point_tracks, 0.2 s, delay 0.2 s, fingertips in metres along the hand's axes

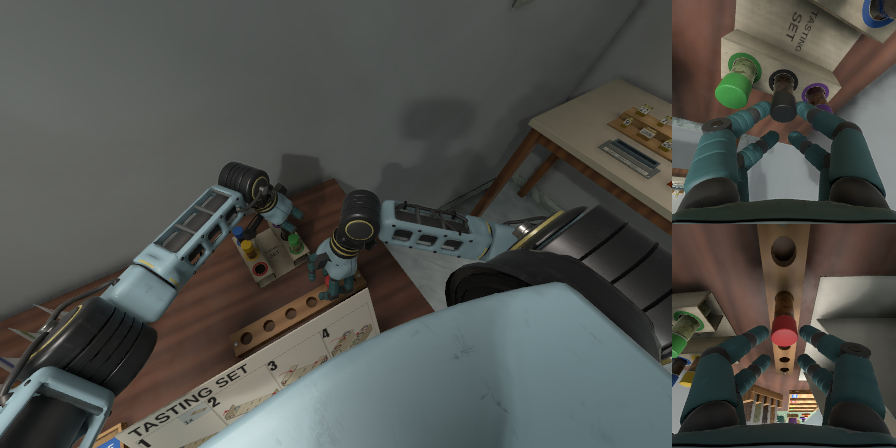R -25 130 612, -30 65 70, 50 73 -47, 31, tips 19 -23 131, 19 24 131, -19 23 131, -19 -23 131. L -123 -14 706, 19 27 94, -83 -47 30, 23, tips 19 19 131, 19 -20 131, -19 -13 130, -19 13 129. Base. Camera 1472, 0 -54 -84
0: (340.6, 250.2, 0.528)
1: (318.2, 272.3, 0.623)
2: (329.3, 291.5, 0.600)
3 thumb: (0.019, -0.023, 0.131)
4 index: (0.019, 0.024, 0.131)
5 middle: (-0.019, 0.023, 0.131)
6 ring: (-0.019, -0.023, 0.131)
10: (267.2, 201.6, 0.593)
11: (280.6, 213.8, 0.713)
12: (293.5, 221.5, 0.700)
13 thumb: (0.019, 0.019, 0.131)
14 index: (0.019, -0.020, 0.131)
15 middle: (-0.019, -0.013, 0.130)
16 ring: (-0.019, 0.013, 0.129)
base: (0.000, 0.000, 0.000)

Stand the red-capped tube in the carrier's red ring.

0: (341.0, 248.4, 0.520)
1: (320.8, 275.3, 0.611)
2: (326.9, 285.8, 0.598)
3 thumb: (0.019, -0.014, 0.129)
4 index: (0.019, 0.011, 0.128)
5 middle: (-0.019, 0.011, 0.128)
6 ring: (-0.019, -0.012, 0.129)
10: (259.7, 197.1, 0.568)
11: (273.3, 209.7, 0.689)
12: (289.7, 219.6, 0.673)
13 thumb: (0.019, 0.024, 0.131)
14 index: (0.019, -0.026, 0.131)
15 middle: (-0.019, -0.019, 0.130)
16 ring: (-0.019, 0.019, 0.129)
